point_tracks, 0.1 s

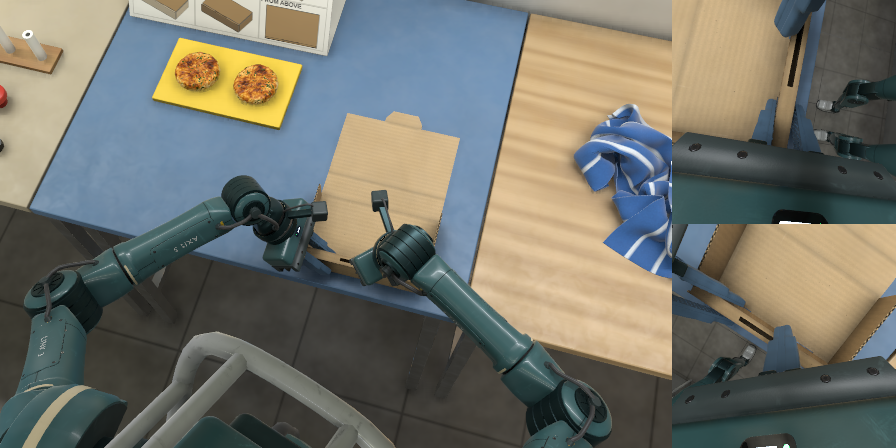R 68 57 1204, -15 9 99, 87 -46 17, 0. L -19 63 1241, 57 48 67, -27 88 -39, 21. Base. Camera 1184, -3 -40 -91
0: (391.9, 253.9, 1.086)
1: (370.6, 260.2, 1.202)
2: (380.9, 254.5, 1.206)
10: (280.7, 226.9, 1.160)
11: (320.7, 271.0, 1.232)
12: (327.4, 249.2, 1.249)
base: (0.000, 0.000, 0.000)

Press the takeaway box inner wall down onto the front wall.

0: (390.7, 258.0, 1.102)
1: (370.3, 265.3, 1.219)
2: (380.6, 259.7, 1.222)
10: (280.7, 226.3, 1.160)
11: (320.8, 270.3, 1.232)
12: (327.4, 248.9, 1.248)
